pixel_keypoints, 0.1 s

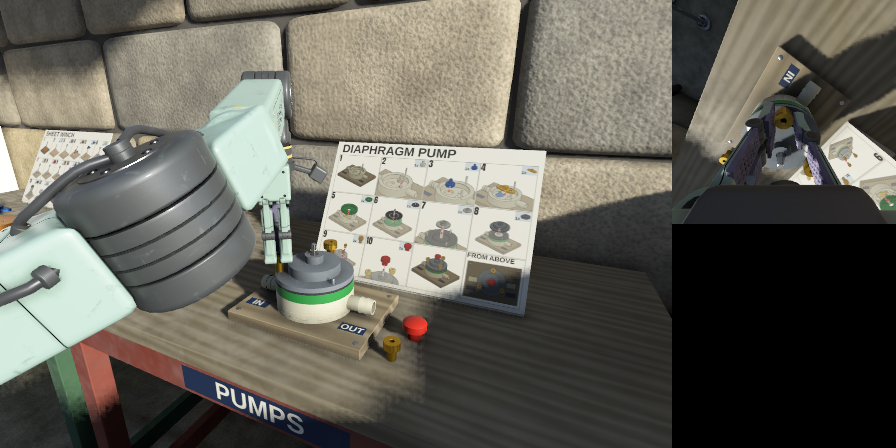R -97 42 645, 1 94 33, -12 -32 94, 22. Base. Camera 372, -1 -95 -33

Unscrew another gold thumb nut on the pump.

R437431499448541510437531490 B500500500
